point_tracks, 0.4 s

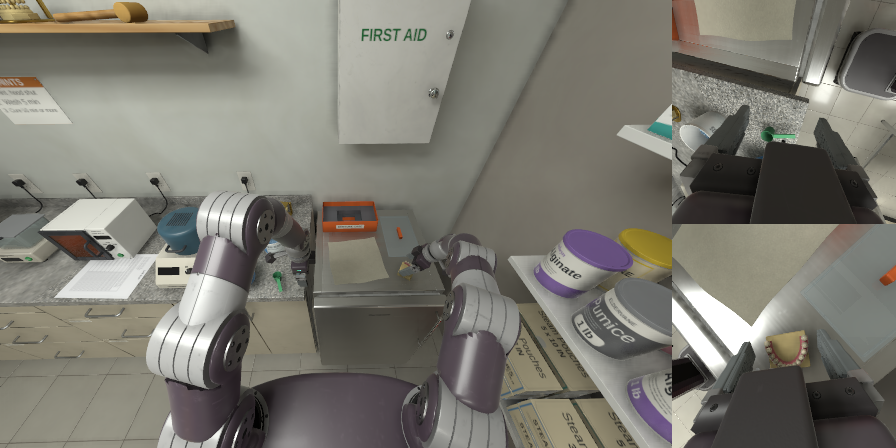R 300 171 950, -43 44 79, 51 -60 62, 90. L -111 160 790, 0 56 83, 3 83 -56, 94. Base. Camera 841, 0 -72 -70
0: (427.2, 253.9, 0.856)
1: (401.6, 272.9, 0.916)
2: (409.9, 254.4, 0.984)
10: (298.9, 253.2, 0.691)
11: (302.4, 284.5, 0.758)
12: (304.2, 253.9, 0.822)
base: (0.000, 0.000, 0.000)

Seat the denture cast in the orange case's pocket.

0: (425.1, 258.5, 0.874)
1: (400.2, 276.7, 0.936)
2: (408.7, 258.4, 1.003)
10: (298.9, 253.3, 0.691)
11: (302.3, 284.5, 0.758)
12: (304.1, 253.9, 0.822)
